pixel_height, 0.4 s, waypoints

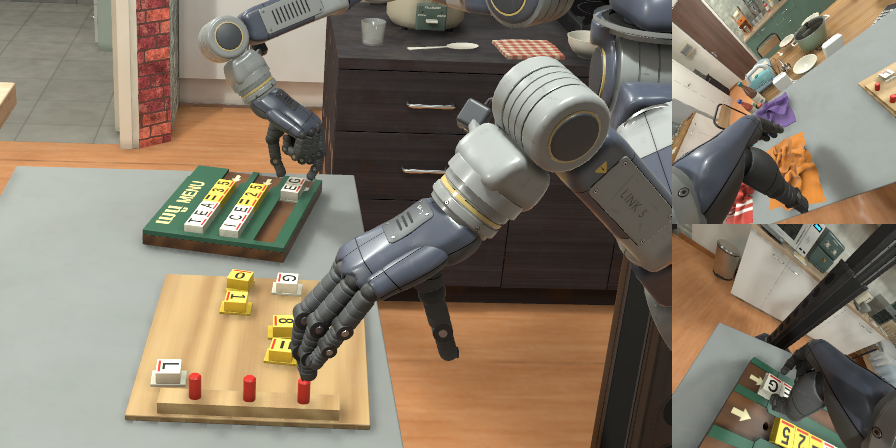R -29 660 1647, 2 100 0, 98 -2 -21, 20, tips 15 22 124, 15 71 125, 7 44 65, -10 42 57, -22 41 52. L 58 468 787, 0 100 0, 99 0 14, 96, tips 15 12 123, 21 -106 124, 4 -106 125, -13 -107 122, -28 -104 102. Base. Camera 716, 2 41 91, 100 -5 0

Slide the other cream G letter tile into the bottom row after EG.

R294174080491496502501t500500500i500500500m500500509r500499505l500499504 L377348249 B500500500
